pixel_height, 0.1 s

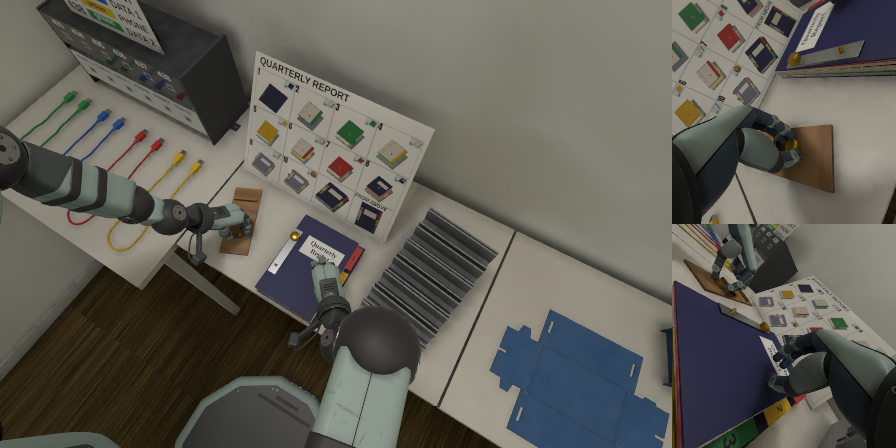R -49 796 244, -9 89 45, -15 -45 88, 16, tips 13 26 104, 20 55 106, 5 55 105, -8 33 56. L -249 820 356, 0 100 -2, -81 -1 -58, 14, tips 13 -25 104, 20 -51 105, 5 -53 105, -9 -34 51. Base. Camera 841, -2 91 42, 100 2 0

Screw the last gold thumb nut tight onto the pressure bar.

R320276034499500499525t498475501i500500500m500500500r500500500 L237230029500500500486t502485495i498508497m500507497r500499498 B500500500
